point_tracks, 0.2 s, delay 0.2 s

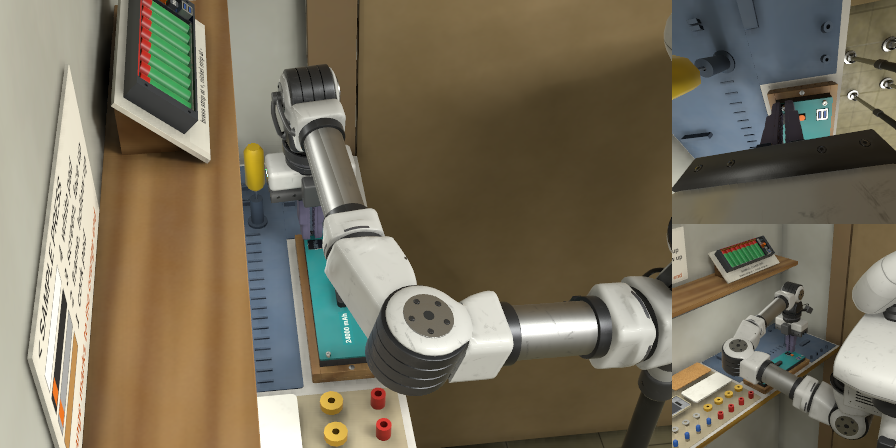R -34 5 1431, 0 73 68, 98 -13 14, 5. Camera 1021, 0 -73 -68
0: (309.1, 158.4, 1.349)
1: (301.1, 228.0, 1.429)
2: (319.5, 225.6, 1.433)

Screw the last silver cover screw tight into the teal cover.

0: (309.2, 158.6, 1.349)
1: (305.5, 223.1, 1.436)
2: (315.7, 230.4, 1.426)
